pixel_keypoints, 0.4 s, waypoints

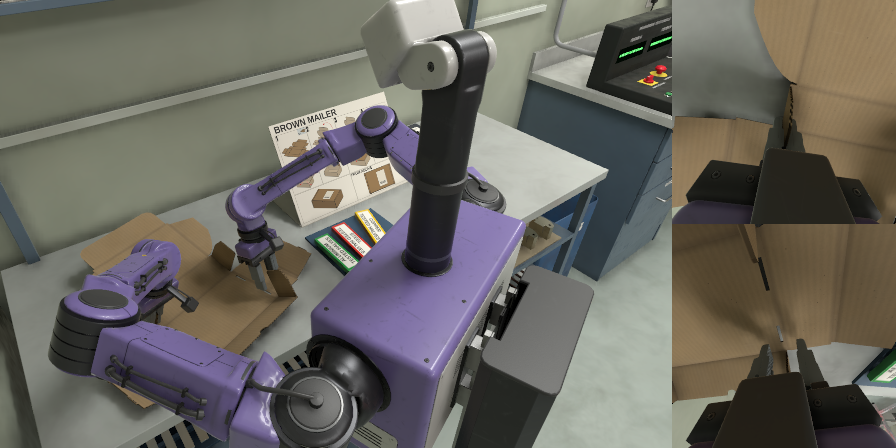R -168 135 1160, 16 86 48, 57 -48 67, 36. L -412 212 1063, -30 68 67, 54 -46 71, 7. Base. Camera 856, -1 -79 -61

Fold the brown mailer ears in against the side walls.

R390495538396565535411548534 L341611503325639497317646500 B500500500
